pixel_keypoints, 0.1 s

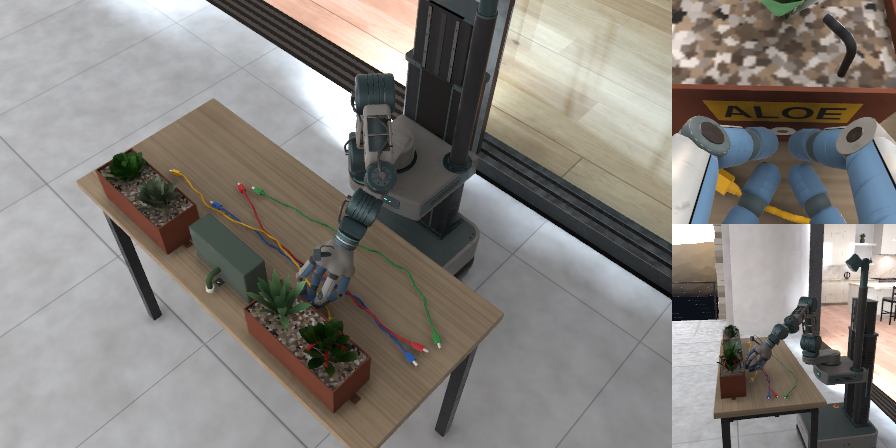R -56 181 1586, -46 84 28, -15 -39 91, 19, tips 0 -20 158, 18 0 157, 0 18 157, -17 0 157. Camera 1415, -1 -62 -78

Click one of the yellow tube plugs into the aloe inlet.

R503545502481614498478599505t500495500i507500500m500506500r493500501
